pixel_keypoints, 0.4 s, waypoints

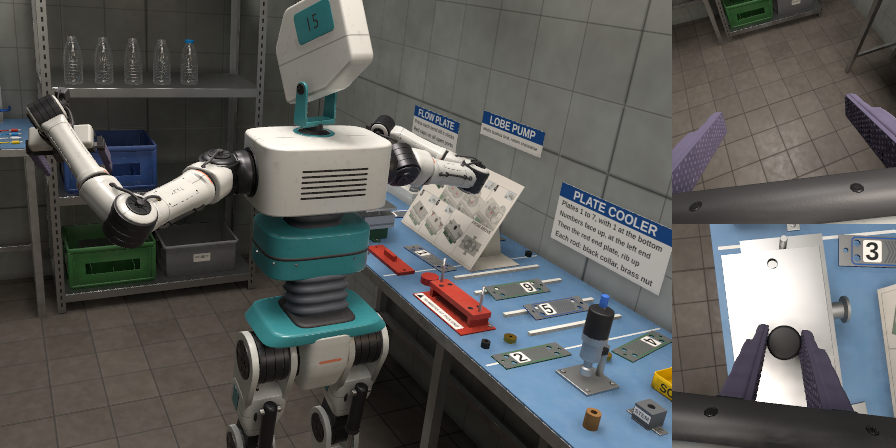R 102 -106 2189, -15 71 69, 98 1 20, 33. L -611 -134 1589, -11 34 93, 99 -8 15, 128. Base. Camera 833, 9 -93 -36

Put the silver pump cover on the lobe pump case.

R536402514527444515533444512 L229381499275411499210417499 B501500500
